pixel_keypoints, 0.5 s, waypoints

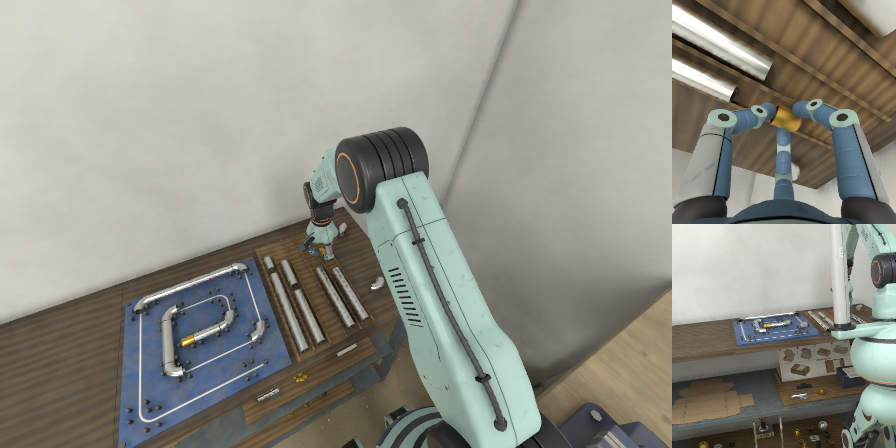R -42 94 874, 0 70 71, -45 -63 63, 24, tips 0 -19 145, 19 10 146, -18 10 146. Base. Camera 1529, 0 -70 -71

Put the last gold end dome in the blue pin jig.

R473512406476558419475546413t500501499i494498498m506498498
